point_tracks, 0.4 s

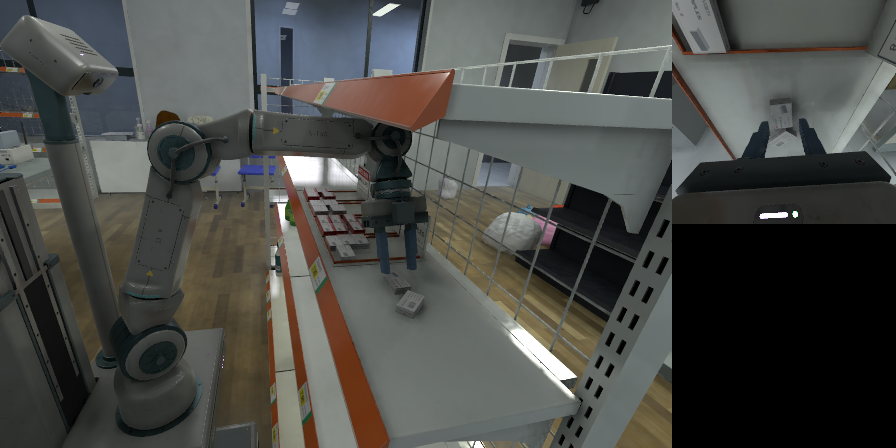R 114 75 582, 9 100 3, 96 -9 27, 42. Base. Camera 1280, 5 -92 -38
0: (392.0, 198.2, 0.579)
1: (381.8, 266.1, 0.574)
2: (412.6, 261.7, 0.591)
base: (0.000, 0.000, 0.000)

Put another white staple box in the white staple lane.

0: (393.9, 198.6, 0.577)
1: (382.3, 266.5, 0.571)
2: (413.2, 263.0, 0.588)
